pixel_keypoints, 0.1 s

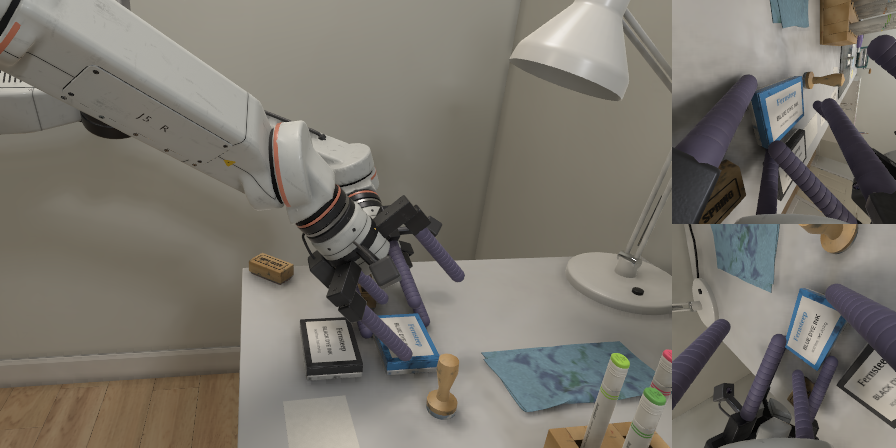R 94 101 638, 62 66 41, -26 68 -69, 116. L 84 120 676, 27 82 -51, 22 -57 -79, 81. Camera 421, 4 -91 -42

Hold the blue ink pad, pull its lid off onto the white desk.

R526542513590574512576704513 L535524501575613504552660499
